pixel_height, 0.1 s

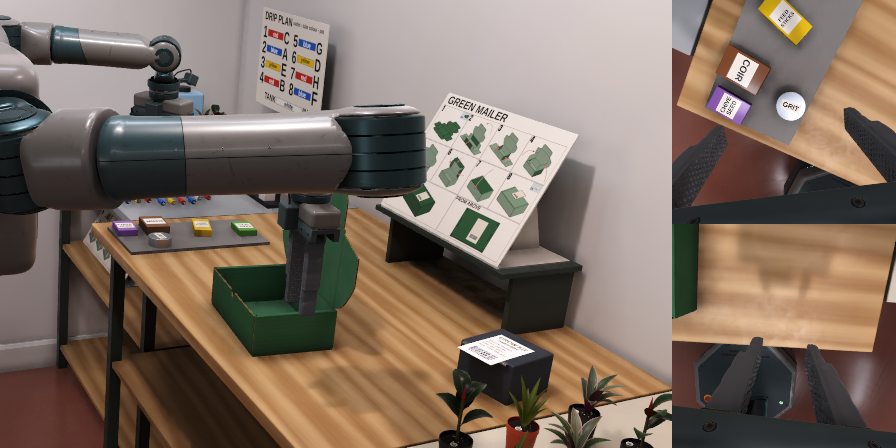R 3 547 1353, 0 100 0, 42 0 -91, 46. L -330 539 2026, 3 100 6, 89 0 -45, 128. Base. Camera 721, 3 29 96, 99 -11 0

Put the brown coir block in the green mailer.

R299300174 L161170176500503499500 B500500500
